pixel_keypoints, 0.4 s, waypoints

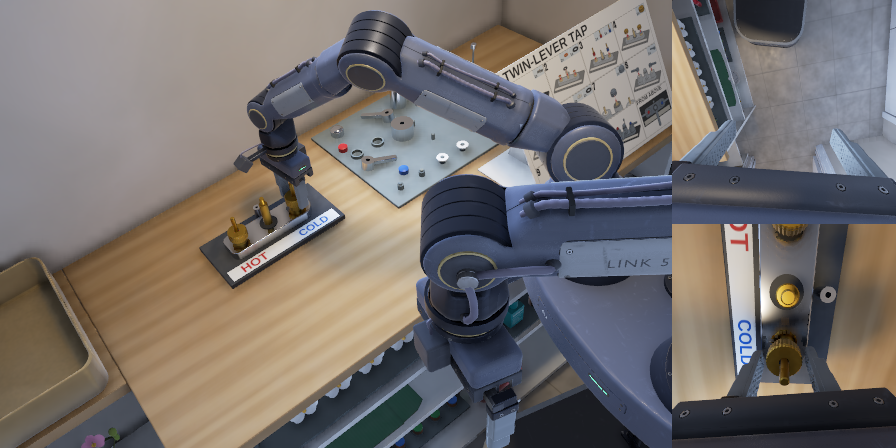R -87 -58 1357, 14 69 71, -68 -45 58, 47. L 130 161 652, 14 69 71, 35 64 -69, 110. Base. Camera 974, -14 -69 -71

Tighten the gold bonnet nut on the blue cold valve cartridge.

R446390500474452513442461487 L628633500662823500599666500 B500500500
